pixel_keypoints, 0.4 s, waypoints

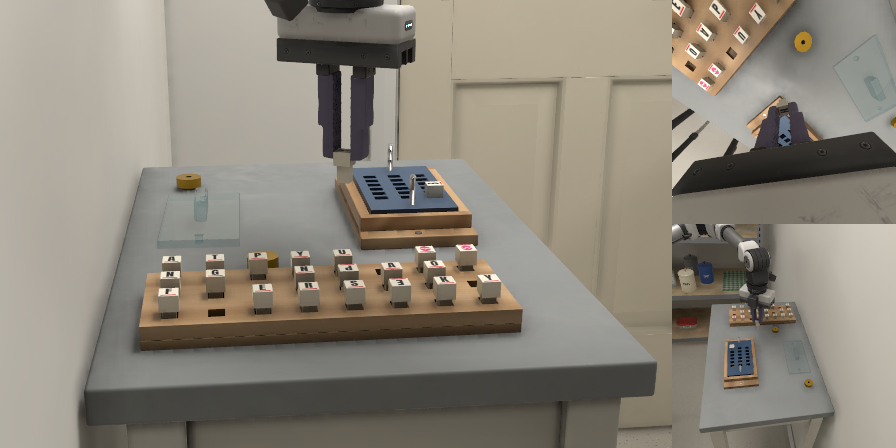R 9 -71 917, 0 95 30, -92 -12 36, 15. Base. Camera 1168, 0 -95 -30

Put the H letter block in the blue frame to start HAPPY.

R544179582552368587532369572 B500500500
